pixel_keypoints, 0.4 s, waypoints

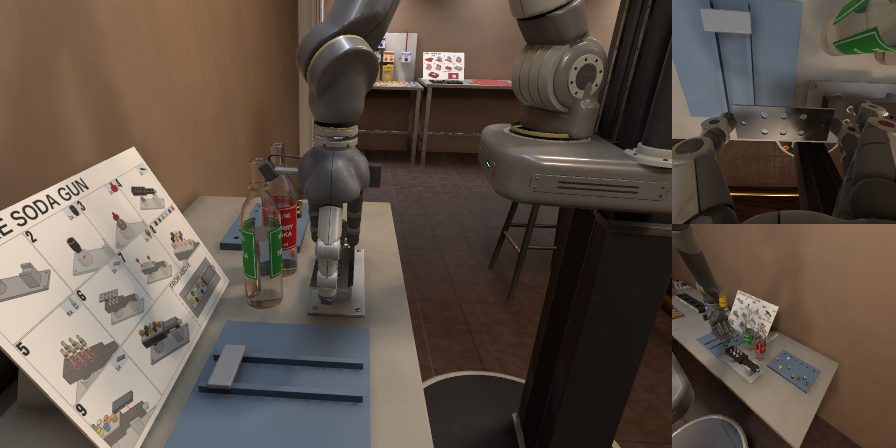R -7 55 674, -3 92 39, 6 -39 92, 126, tips 0 -76 176, 30 98 175, 0 73 179, -30 95 176. Base. Camera 451, 2 -92 -39

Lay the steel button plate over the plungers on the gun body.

R512404621508533635510486595t500522502i500500500m500468501r500500500 B500500500
